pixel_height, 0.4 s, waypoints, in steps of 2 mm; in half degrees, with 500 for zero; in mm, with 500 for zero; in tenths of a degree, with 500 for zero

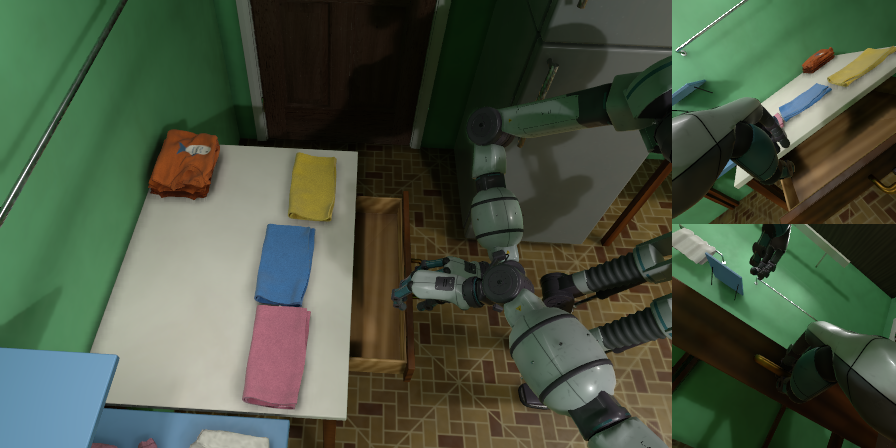R 265 1265 723, -86 51 5, -51 -86 2, 0, tips 22 49 152, 31 65 153, 6 63 153. L 200 1063 545, -25 97 7, 94 26 -21, 25, tips 21 -36 154, 29 -81 155, 6 -80 155. Base. Camera 1963, 1 81 59, 100 -1 0

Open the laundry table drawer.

R430279350500500500500t503521492i499486494m500495497 L413301450t500500500i500501500m500500500 B500500500
